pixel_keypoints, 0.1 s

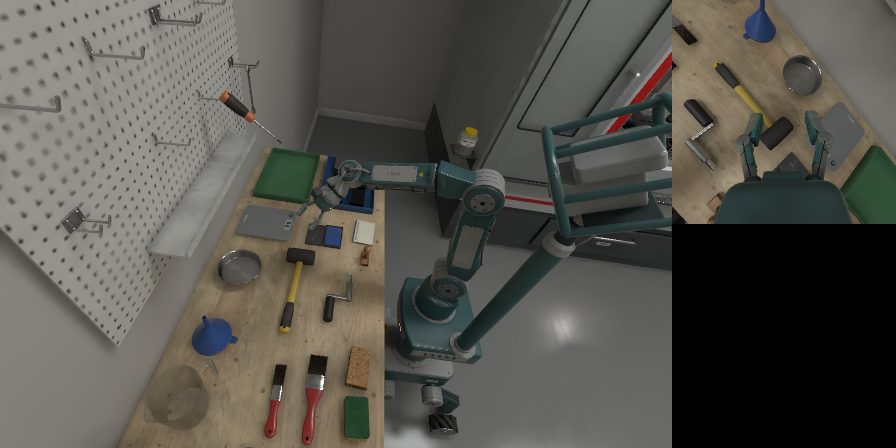R -94 -12 963, -71 68 20, -64 -74 22, 46. Base. Camera 1857, 10 -69 -72

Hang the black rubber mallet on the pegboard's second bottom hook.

R489464520474518526459498521
